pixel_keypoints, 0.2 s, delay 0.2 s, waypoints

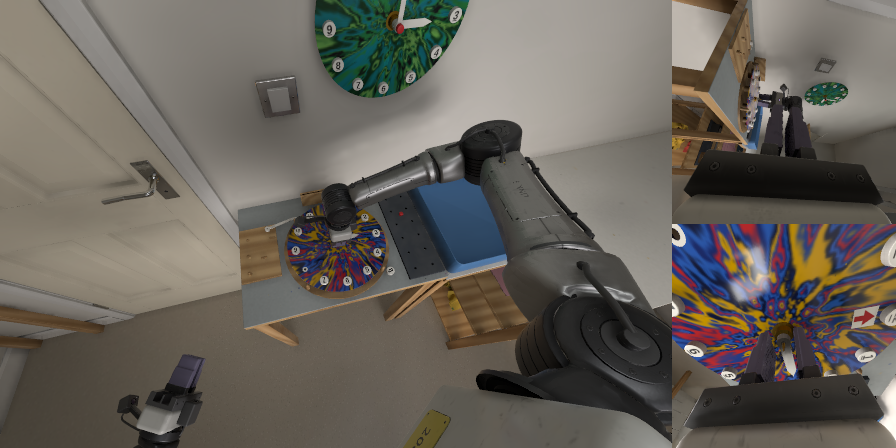R 4 41 720, -1 51 86, -21 -84 49, 26. L -296 285 499, 21 -85 48, 0 -49 -87, 8. Base. Head -43 59. Camera 693, 0 -51 -86

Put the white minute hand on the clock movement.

R501481472502524475499504476 L324817499351706494360706505 B499500500 E500500
